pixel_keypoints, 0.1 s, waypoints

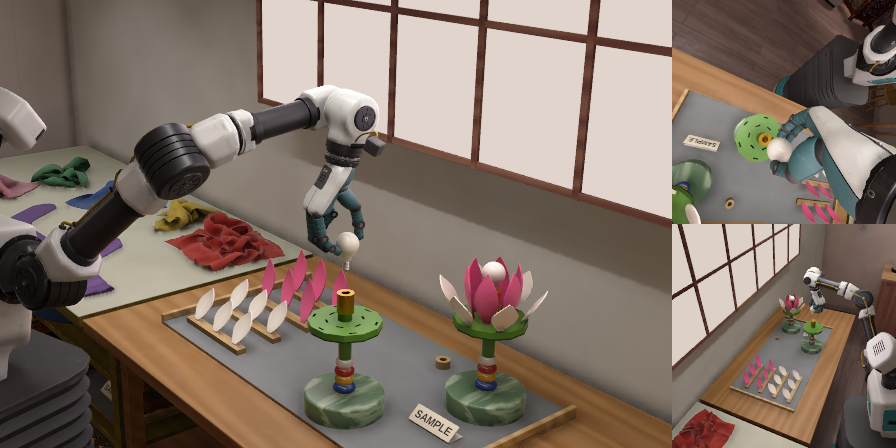R 16 29 1675, 36 81 46, -84 49 -22, 33, tips 15 21 124, 23 69 125, 6 69 125, -10 43 56, -22 42 51. Base. Camera 915, 1 -94 -33

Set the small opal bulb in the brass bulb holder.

R484439498518516497499533499t501513498i499494499m500494498r500500500l501499501 B502503496
